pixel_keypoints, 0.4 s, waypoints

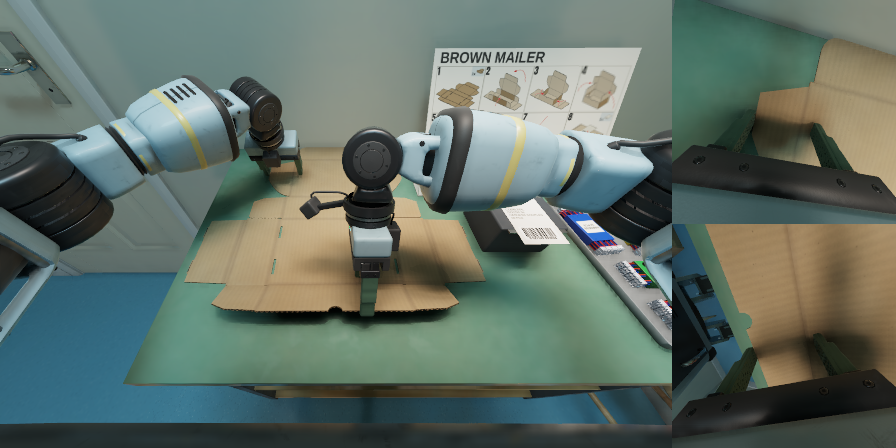R 45 104 377, 0 91 42, -1 -42 91, 79. L -140 -143 610, 2 34 94, 100 -2 -2, 78. Base. Head 0 50. Camera 388, 0 -65 -76

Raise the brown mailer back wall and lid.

R528471615529596519523565514 L436374505465421503432421503 B500500500
